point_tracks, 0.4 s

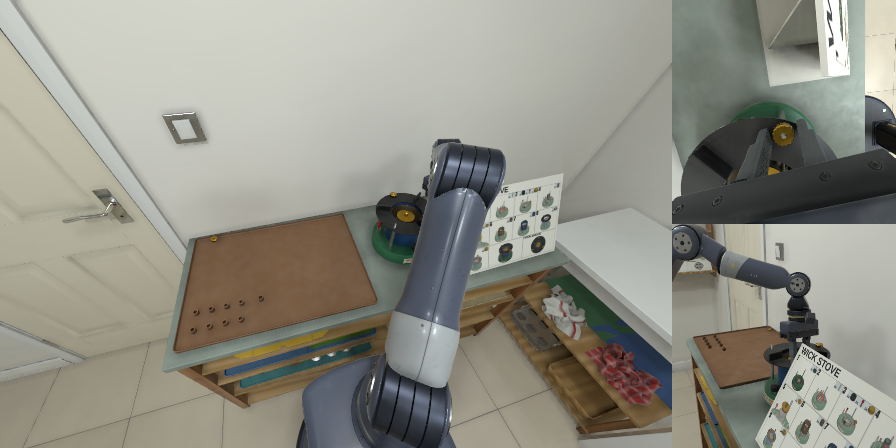R 347 -46 834, 16 71 69, 42 59 -69, 33. Base. Head -16 45. Camera 747, 0 -70 -71
0: (440.1, 181.0, 0.751)
1: (429.8, 205.5, 0.852)
2: (440.7, 213.9, 0.815)
base: (0.000, 0.000, 0.000)
head: (-0.274, 0.790)

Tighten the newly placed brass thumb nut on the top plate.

0: (439.9, 180.9, 0.751)
1: (426.7, 209.2, 0.842)
2: (443.2, 209.9, 0.826)
